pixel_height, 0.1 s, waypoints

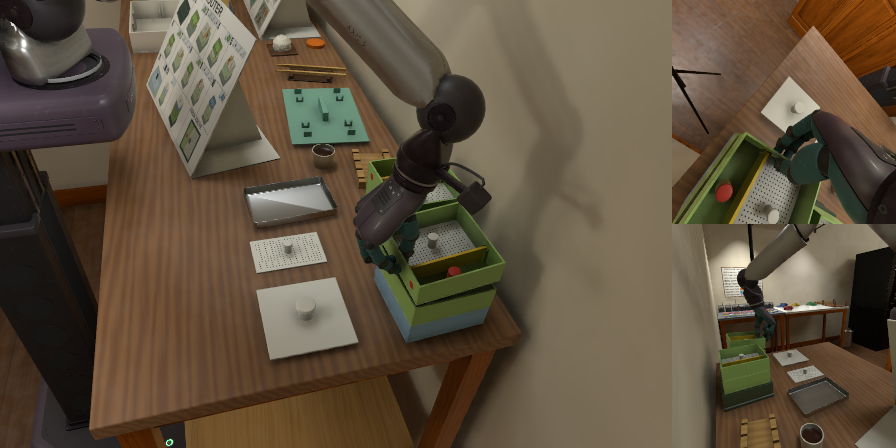R 118 512 499, 32 93 16, -89 36 -29, 0, tips 15 39 124, 23 52 125, 5 53 125, -10 43 56, -22 41 51. Base. Camera 625, 4 67 74, 100 -6 0

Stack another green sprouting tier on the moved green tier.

R395263109494500503500t502522490i497489495m500491495r500500500l500500500 B501500500
